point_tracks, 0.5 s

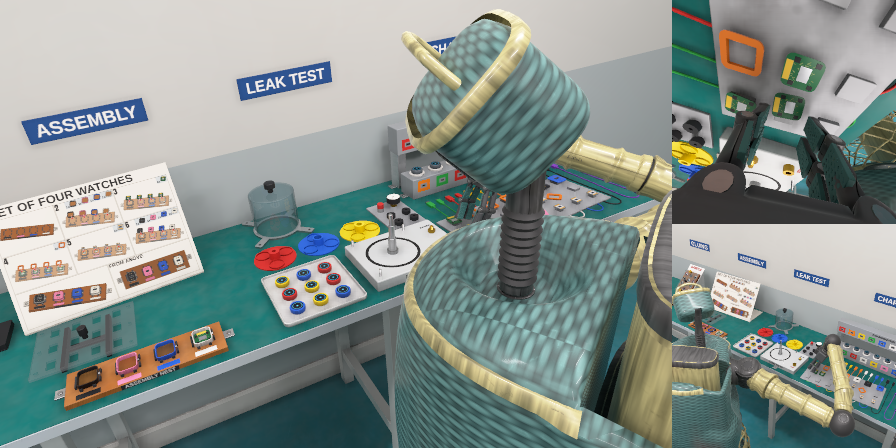R 359 -19 1251, -24 92 30, 47 39 -80, 47. Base. Camera 1459, -11 -87 -49
0: (487.0, 172.2, 1.215)
1: (462.9, 211.0, 1.278)
2: (480.7, 220.6, 1.224)
base: (0.000, 0.000, 0.000)

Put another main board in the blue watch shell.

0: (486.5, 172.3, 1.216)
1: (462.4, 211.2, 1.279)
2: (480.2, 220.7, 1.225)
